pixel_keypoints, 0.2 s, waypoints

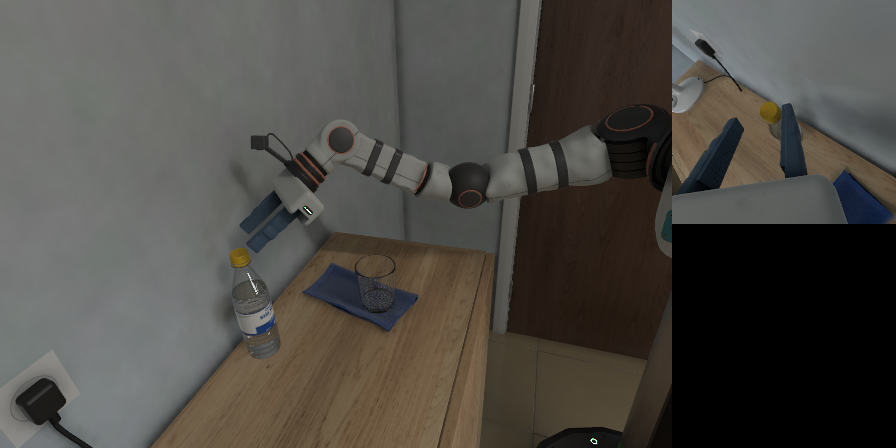R -146 4 685, -72 69 3, -35 -41 84, 59. Camera 556, -12 -87 -48

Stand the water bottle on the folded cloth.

R461430495412517494405487495
